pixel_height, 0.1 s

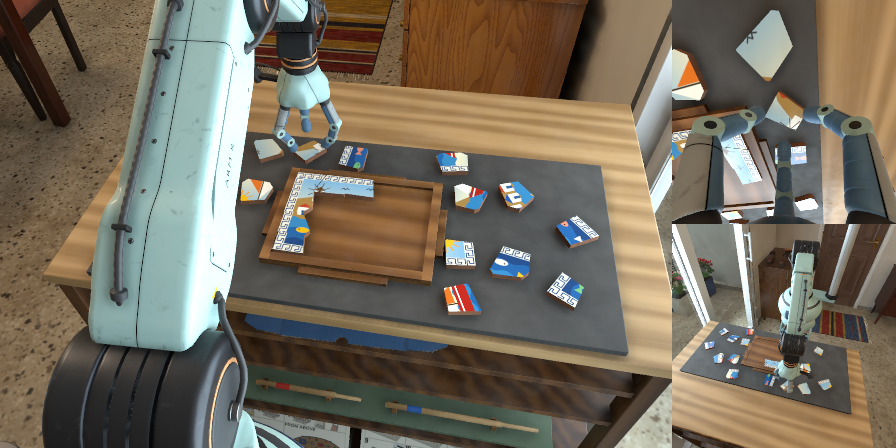R -84 661 804, 0 100 0, 79 0 61, 50, tips 0 -33 147, 29 16 146, -28 17 147. Base. Camera 718, -4 75 66, 100 5 0

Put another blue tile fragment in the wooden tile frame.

R307142041501502500501t500501500i500500500m500500500 B500500500
